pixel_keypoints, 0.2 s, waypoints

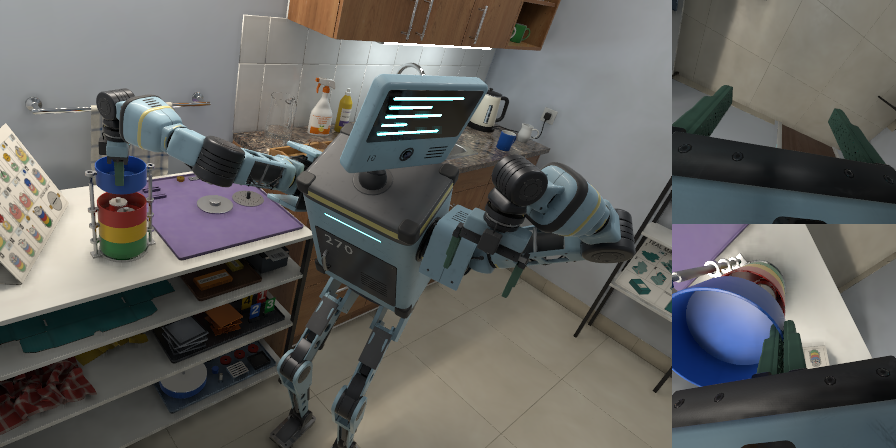R -573 -116 1267, -20 84 50, 29 54 -79, 3. L 273 99 925, -20 84 50, 82 42 -38, 110. Base. Camera 921, 20 -84 -50

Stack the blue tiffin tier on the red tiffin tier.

R283375504285436501285440506 L662497500 B500500500
